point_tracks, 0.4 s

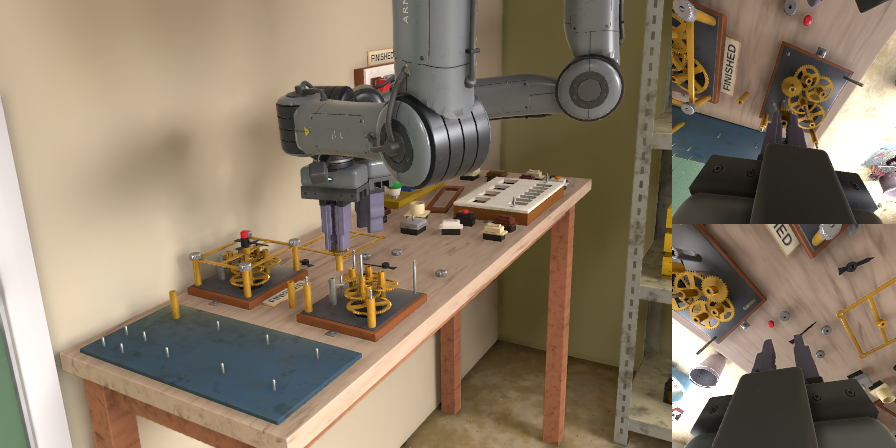R 61 -2 1206, 5 95 30, -45 -24 86, 29. L 3 27 1065, 5 95 29, 91 8 -41, 10. Base. Camera 455, -6 -95 -30
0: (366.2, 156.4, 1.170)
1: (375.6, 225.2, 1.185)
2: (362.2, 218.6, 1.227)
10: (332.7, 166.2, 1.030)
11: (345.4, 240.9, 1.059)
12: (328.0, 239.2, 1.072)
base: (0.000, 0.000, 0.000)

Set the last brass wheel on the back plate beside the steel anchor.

0: (368.4, 158.5, 1.182)
1: (378.0, 226.6, 1.196)
2: (365.0, 220.1, 1.239)
10: (334.4, 168.1, 1.040)
11: (343.9, 241.7, 1.071)
12: (332.9, 240.4, 1.081)
